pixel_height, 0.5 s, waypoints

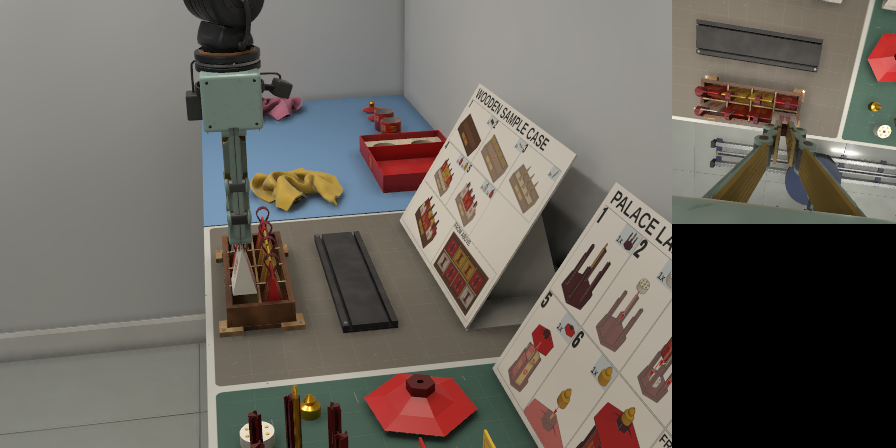R -155 496 1151, -1 100 0, 16 0 -99, 10. Camera 651, -1 40 92, 100 3 0

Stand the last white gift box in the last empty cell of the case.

R239230148501500500499
